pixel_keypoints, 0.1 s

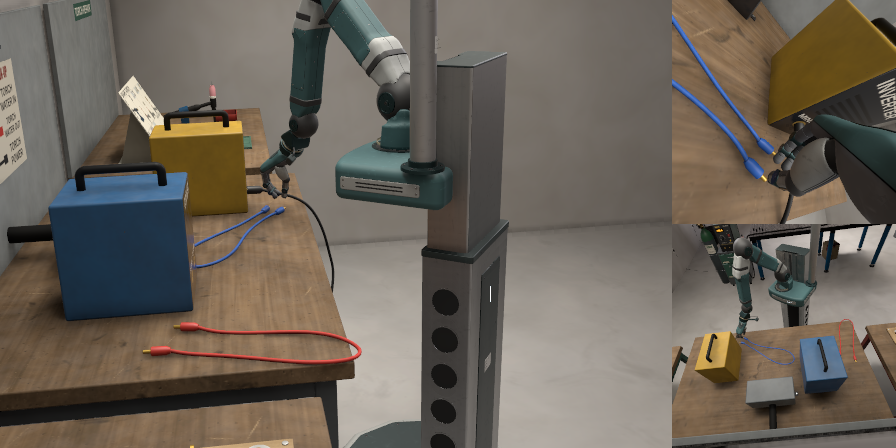R -155 -84 2125, 17 85 50, -89 -8 45, 10, tips 15 34 124, 21 59 125, 4 59 125. Base. Camera 1507, -3 -95 -32

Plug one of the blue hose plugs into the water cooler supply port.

R433398499448457498437456500t500500500i500500500m500500500 B500500500
